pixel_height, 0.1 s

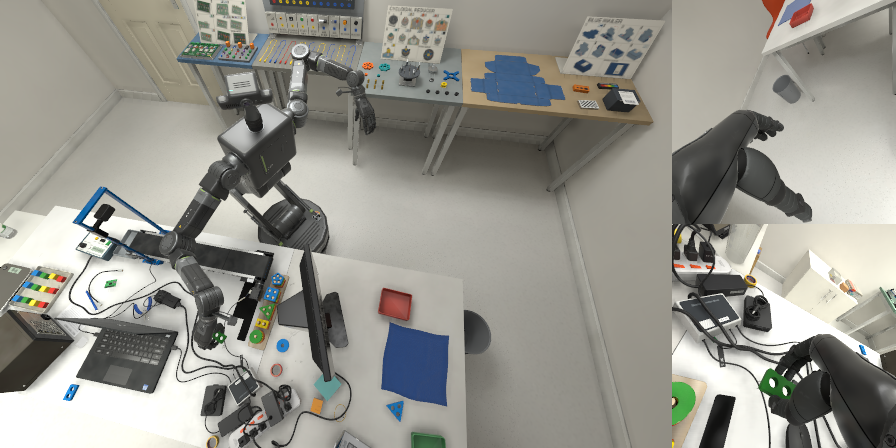R -482 1037 77, 0 100 0, -48 0 -88, 26, tips 15 25 124, 23 67 125, 6 66 125, -10 42 56, -22 42 51. L 104 952 1090, 0 100 0, -46 0 89, 96, tips 15 12 123, 21 -106 124, 4 -106 125, -13 -107 122, -28 -104 102. Base. Camera 1163, -3 88 47, 100 3 0

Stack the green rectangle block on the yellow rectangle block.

R229332116500492500485t501516496i499492498m500492497r500500500l501499501 L361125211 B500500500
